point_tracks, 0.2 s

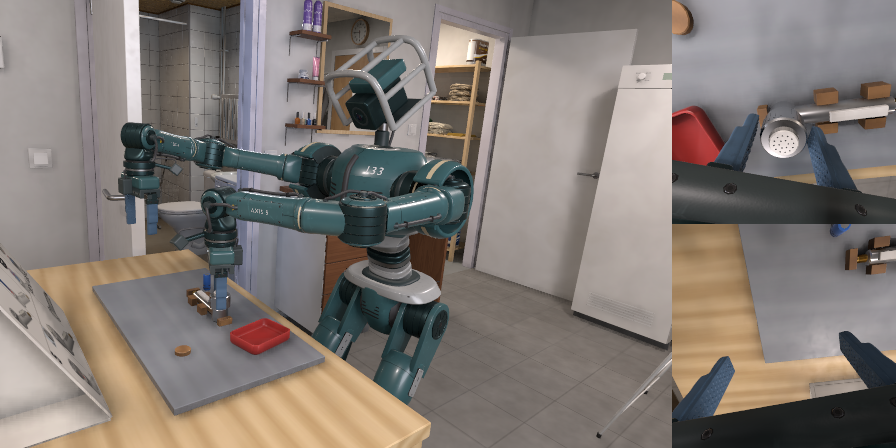R -470 0 1089, -7 97 23, 71 21 -67, 110. L -248 158 965, -7 97 24, -31 -25 92, 52. Base. Camera 467, 7 -97 -24
0: (138.8, 173.6, 1.062)
1: (129.4, 217.7, 1.133)
2: (152.0, 228.9, 1.045)
10: (219.3, 243.1, 0.936)
11: (217.7, 290.2, 0.998)
12: (220.2, 303.7, 0.932)
base: (0.000, 0.000, 0.000)

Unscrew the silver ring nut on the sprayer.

0: (139.0, 173.6, 1.062)
1: (129.6, 217.7, 1.133)
2: (152.2, 228.9, 1.046)
10: (219.4, 243.1, 0.935)
11: (218.4, 293.8, 0.979)
12: (219.5, 299.8, 0.950)
